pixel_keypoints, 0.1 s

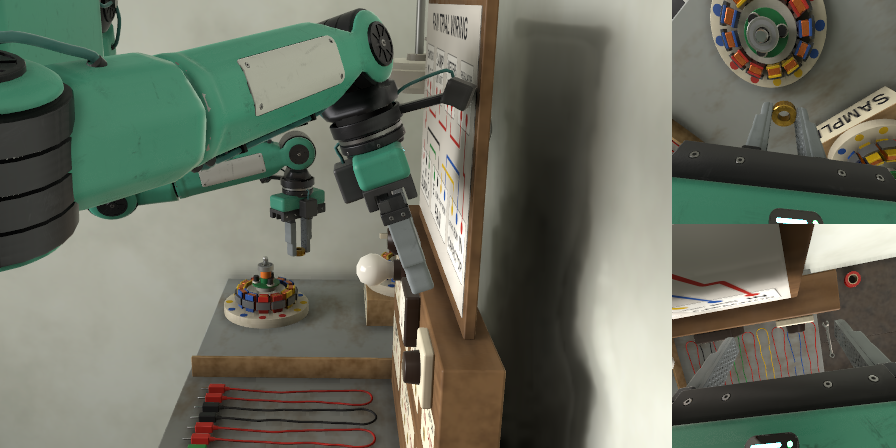R 77 32 722, 34 90 28, -1 30 -95, 110. L -78 50 1517, 0 95 30, 75 -20 63, 26. Base. Camera 653, 1 -96 -30

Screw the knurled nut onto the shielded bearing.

R537381500 L439449513445528512434534513 B500500500
